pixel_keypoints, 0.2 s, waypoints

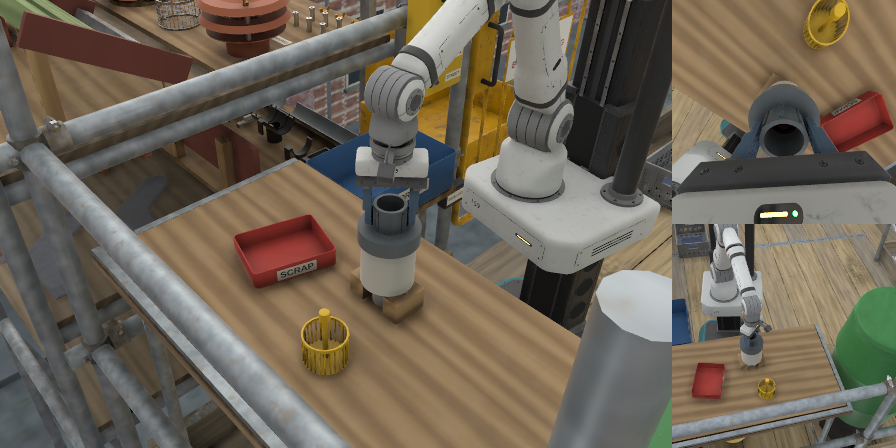R 90 -13 1094, 2 78 62, -100 -4 8, 61. Camera 866, -1 -79 -61

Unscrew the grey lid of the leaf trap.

R555395500574488500531485500
